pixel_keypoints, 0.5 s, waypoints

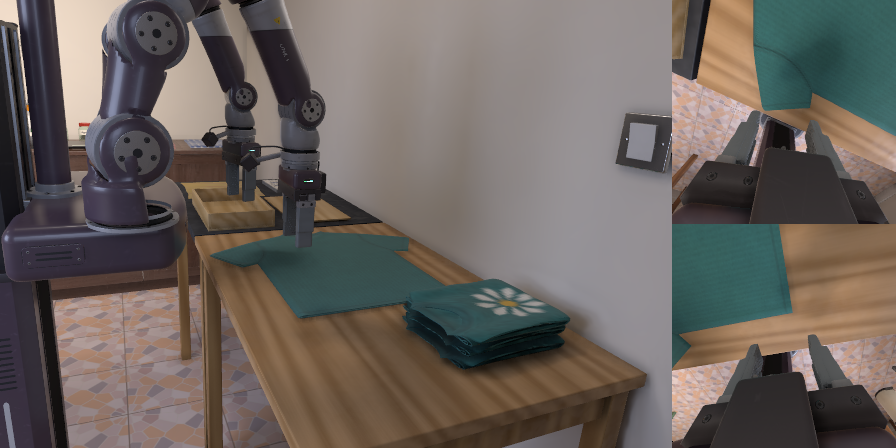R -71 19 918, -6 96 27, 39 27 -88, 62. L -226 -74 1198, -6 96 28, 64 25 -73, 62. Base. Camera 437, 5 -96 -28

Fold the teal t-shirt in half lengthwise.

R464482535456565525468583543 L389430506398508514381499497
